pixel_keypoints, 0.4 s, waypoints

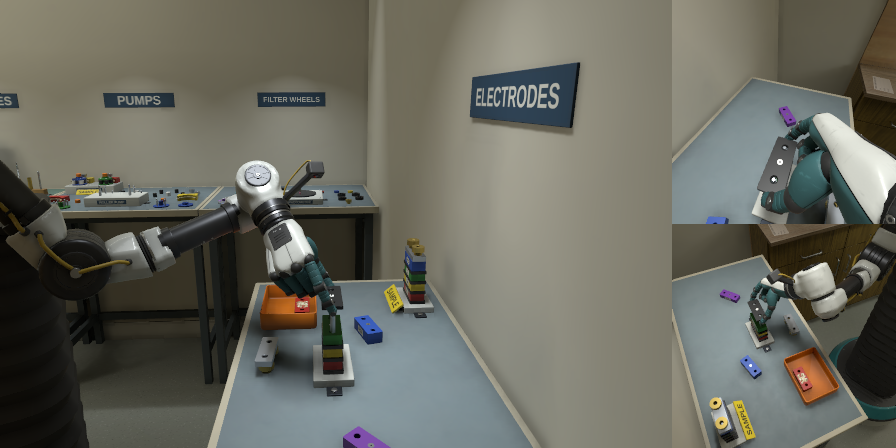R -11 113 746, 54 80 25, 5 27 -96, 51, tips 15 3 124, 15 93 126, 6 45 63, -10 42 56, -22 42 51. Base. Camera 432, 0 -97 -26

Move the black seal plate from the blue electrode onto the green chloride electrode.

R450519502491598493493619512t500515500i501484501m500500500r500500501l500500500 B500500500
